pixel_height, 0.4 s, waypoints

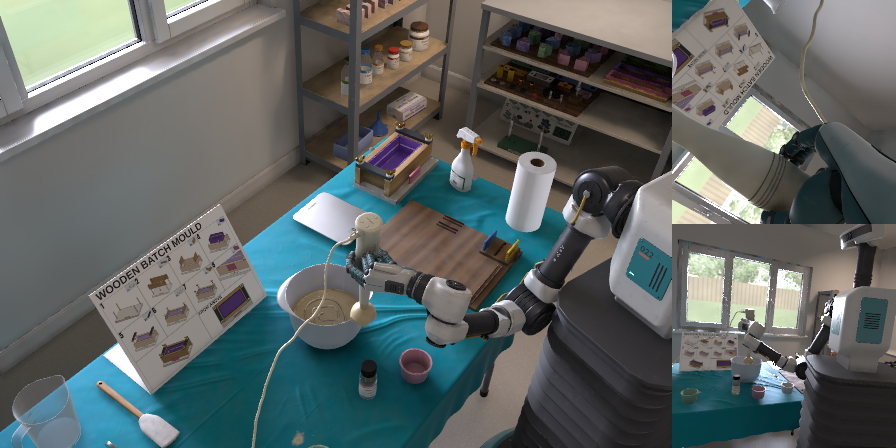R 67 1046 1056, -35 0 93, -93 0 -35, 43, tips 15 16 124, 25 75 125, 7 74 125, -10 42 56, -22 42 51. Base. Camera 1434, 0 67 74, 100 0 0

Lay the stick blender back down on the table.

R365253390500500500485t502537489i497480495m498483495r500500500l500500500 B540503504
